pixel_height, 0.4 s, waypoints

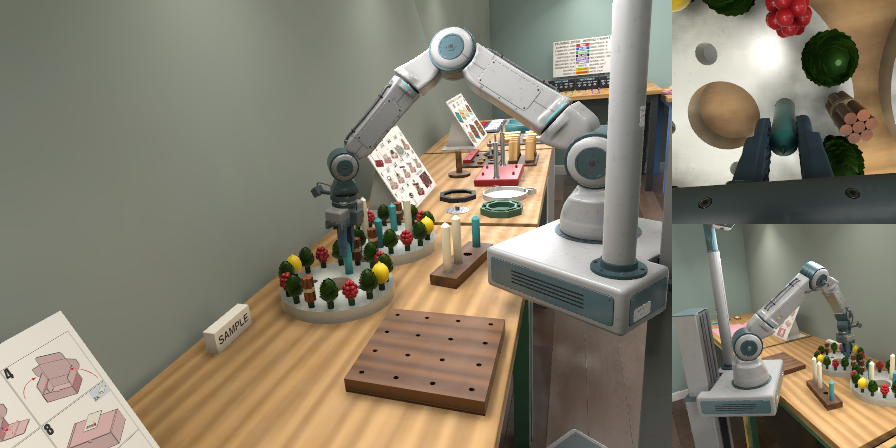R -31 463 1204, -8 100 4, 55 1 84, 20. Base. Camera 559, -4 31 95, 99 12 0

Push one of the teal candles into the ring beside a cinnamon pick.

R346250092500500499515 B500500500
